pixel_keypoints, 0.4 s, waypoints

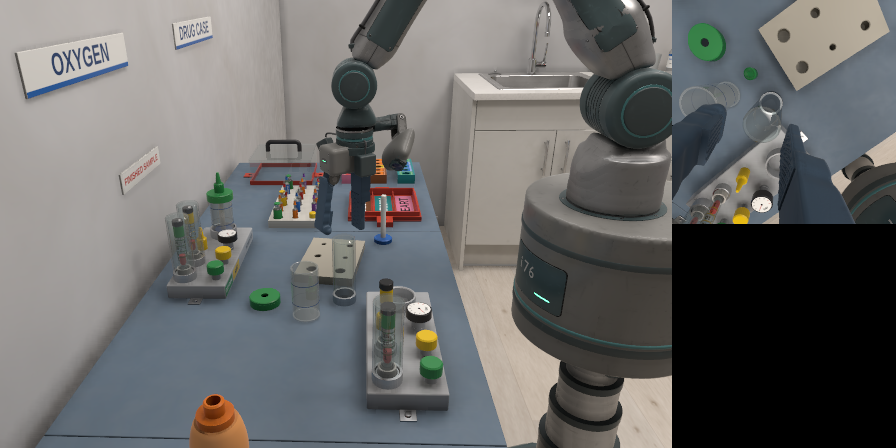R 35 -4 997, 2 92 40, 87 -21 44, 56. Base. Camera 549, -2 -92 -40

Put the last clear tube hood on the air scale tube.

R519413504502514506535502503 B500500500
